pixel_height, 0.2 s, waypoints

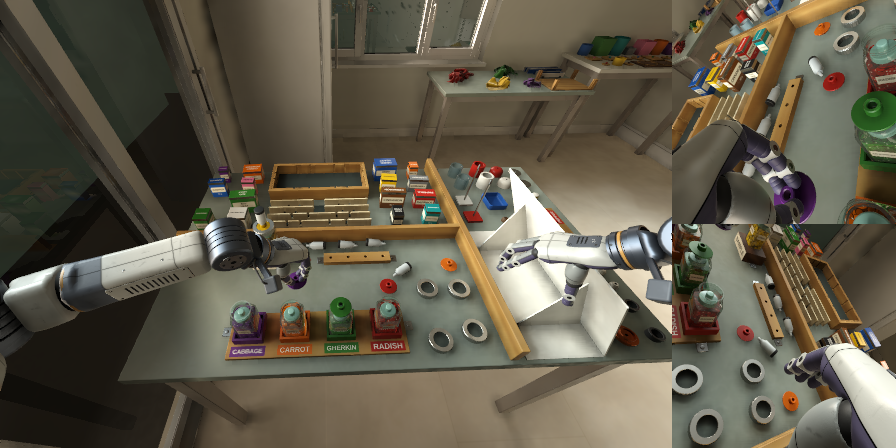R 386 455 284, 0 100 0, -73 0 68, 96, tips 15 -12 123, 21 106 124, 4 106 125, -13 107 122, -28 104 102. L -95 548 353, 0 100 0, -74 0 -67, 8, tips 15 -34 124, 24 -56 124, 6 -59 125, -10 -42 57, -22 -41 51. Base. Camera 698, 0 72 70, 100 0 0

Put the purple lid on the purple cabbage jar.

R533281243500500500500t500500500r500500500 L271282168500500501492t501485495i499505498m500509496r500500500l501500500 B500500500
